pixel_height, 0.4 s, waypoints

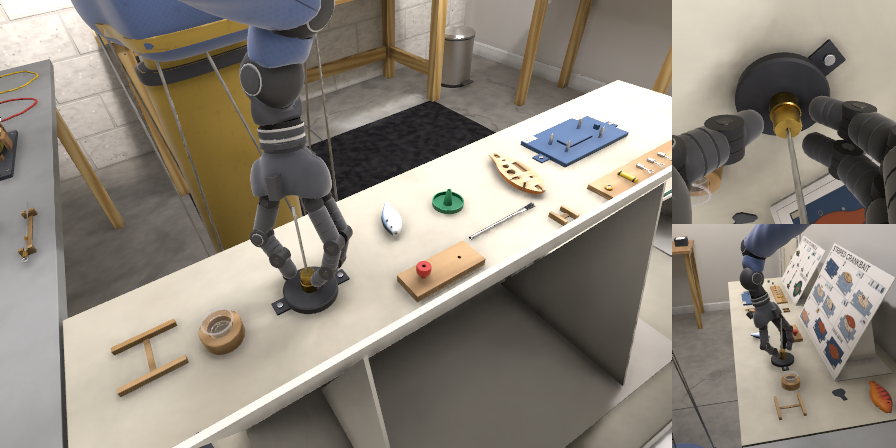R -88 432 396, 3 95 -32, 95 -12 -29, 31, tips 0 -27 176, 15 28 178, -15 26 178. Base. Camera 484, -6 66 75, 100 10 0

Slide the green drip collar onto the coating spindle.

R293165209500500500499t500500500i500498500m500500500 B500500500
